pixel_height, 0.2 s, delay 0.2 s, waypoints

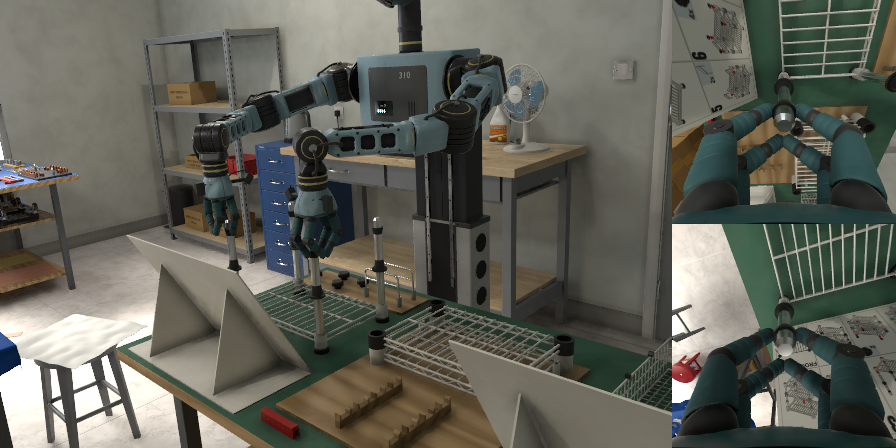R -300 393 1458, 0 100 0, 51 0 -86, 19, tips 18 -16 131, 19 19 131, -19 6 126, -19 -5 127. L -62 394 1239, 0 100 0, 75 0 66, 18, tips 19 17 130, 19 -17 131, -19 -6 127, -19 5 126. Base. Camera 627, -2 26 96, 100 7 0

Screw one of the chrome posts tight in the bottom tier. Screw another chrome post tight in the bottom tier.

R223226234501632500485t500517493i500475489m500490495r500510495 L308252233500632500486t500480491i500529486m500515491r500485491 B500500501
